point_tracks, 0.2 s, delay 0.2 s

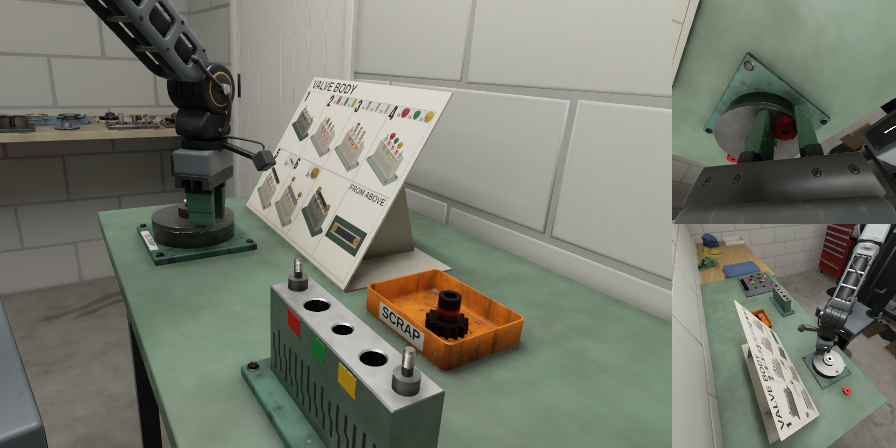R -200 -16 732, -4 95 32, -16 31 -94, 28. Camera 297, 4 -94 -33
0: (202.8, 134.7, 0.694)
1: (212.5, 208.1, 0.755)
2: (199.7, 217.0, 0.710)

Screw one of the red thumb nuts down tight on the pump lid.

0: (198.5, 135.3, 0.688)
1: (216.0, 212.3, 0.735)
2: (188.2, 214.7, 0.718)
